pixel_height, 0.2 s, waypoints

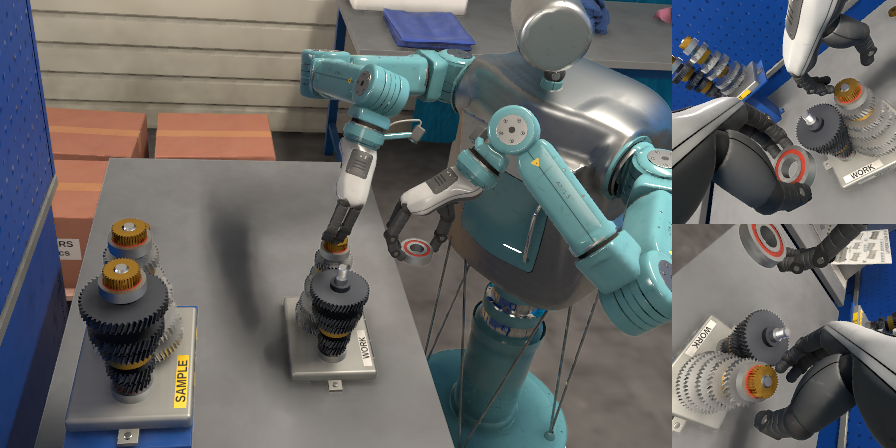R 64 650 951, -25 95 21, -13 18 -97, 47, tips 15 16 124, 22 78 126, 4 78 125. L 181 617 856, 0 100 0, 96 0 29, 41, tips 15 -19 124, 22 -75 125, 4 -75 125. Base. Camera 879, 5 57 82, 100 -10 0

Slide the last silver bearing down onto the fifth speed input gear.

R336225225493486488501t500500500i499500500m500501500 L416245262500500500485t502470491i499518496m500510497 B500500500
